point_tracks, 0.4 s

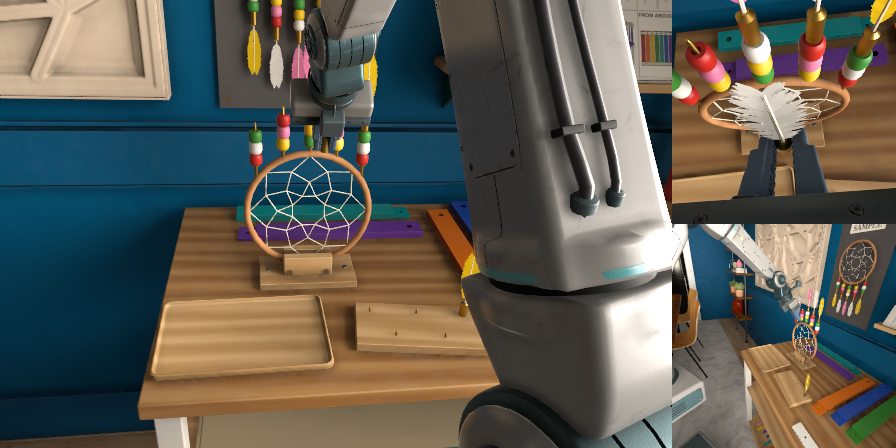R -17 -129 844, -10 41 91, 99 -1 12, 12. Base. Camera 590, 5 -88 -48
0: (331.5, 90.8, 0.735)
1: (313.6, 139.4, 0.842)
2: (334.2, 139.7, 0.846)
base: (0.000, 0.000, 0.000)

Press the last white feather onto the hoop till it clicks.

0: (293.7, 37.9, 0.735)
1: (283.0, 92.9, 0.843)
2: (296.0, 93.1, 0.846)
